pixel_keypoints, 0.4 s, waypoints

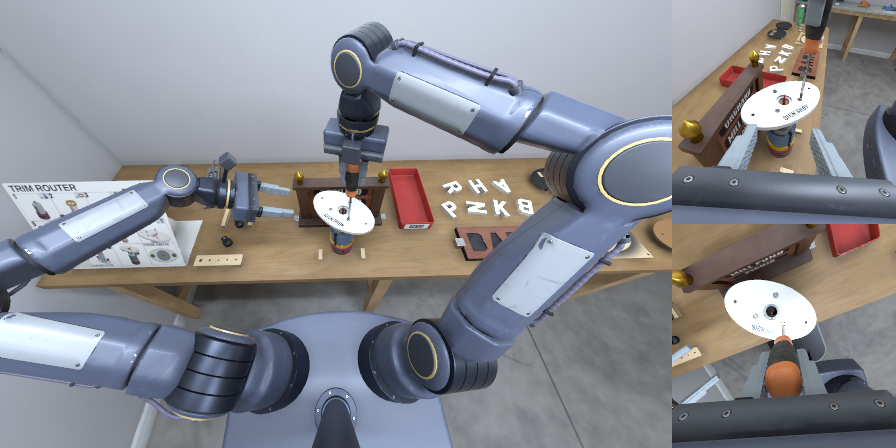R 36 -101 492, 0 55 83, 97 22 -14, 29. L -125 -55 562, 86 9 51, 23 81 -53, 60. Base. Head -3 56. Camera 728, 0 -55 -83

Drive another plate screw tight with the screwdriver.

R520359515512433501520430522 L398455500 B500500500
